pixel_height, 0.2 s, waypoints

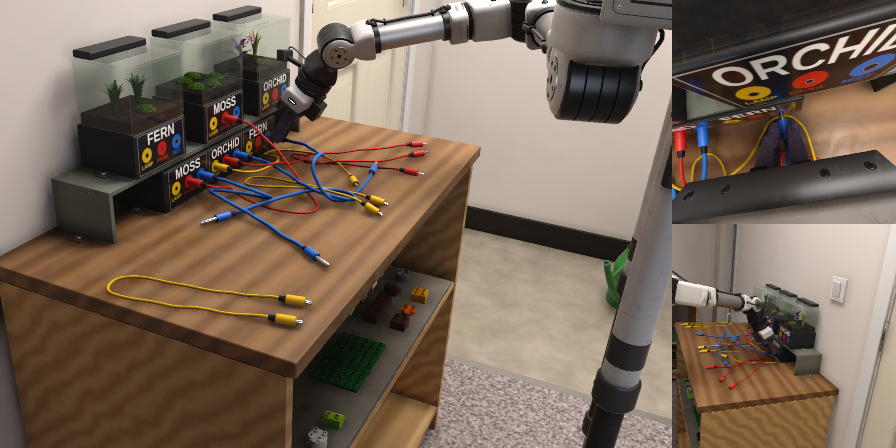R -90 479 1376, -47 86 21, 41 0 91, 12. Camera 525, 2 44 90, 100 -5 0

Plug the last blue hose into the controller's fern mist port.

R272132047500500501488
